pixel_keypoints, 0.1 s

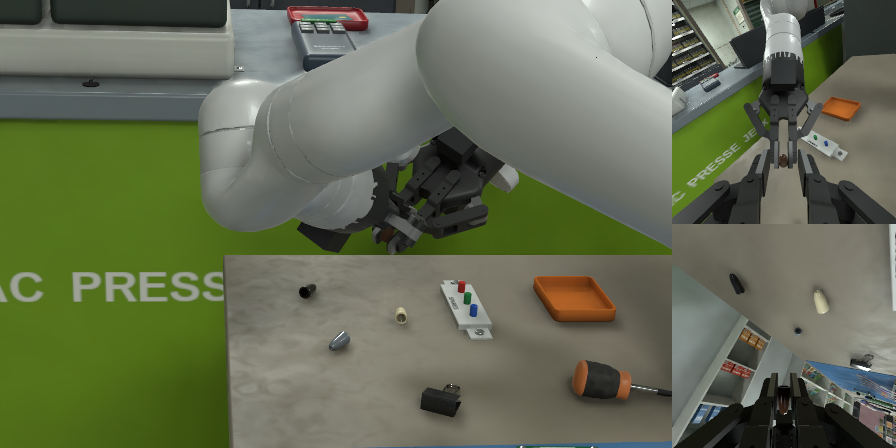R 63 3 1146, -65 68 -33, 75 56 -35, 13. L 49 -19 1077, 36 10 93, 75 56 -35, 31. Camera 525, 5 -93 -36

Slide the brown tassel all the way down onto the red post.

R632389500553495498568512502 L507448505
